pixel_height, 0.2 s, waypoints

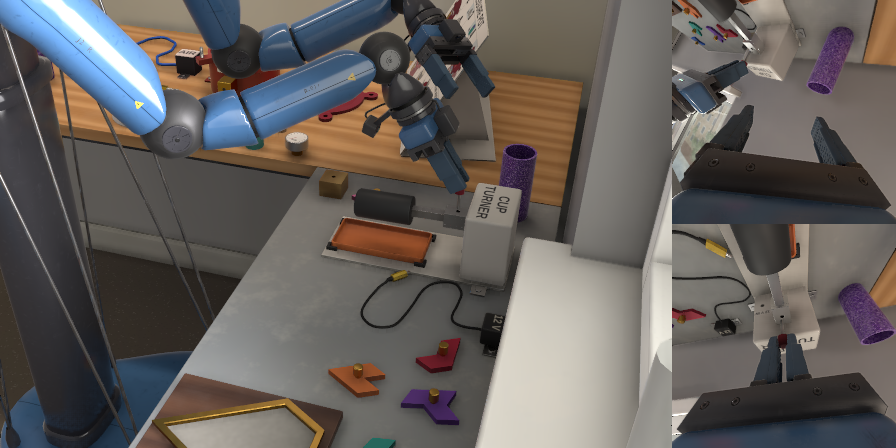R 186 666 1091, 52 84 -16, 31 -1 95, 12. L 221 594 1271, 43 47 -77, 77 26 58, 82. Base. Camera 820, 0 57 82, 100 0 0

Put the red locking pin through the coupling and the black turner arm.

R456179154500500500488 L467087227 B500500500
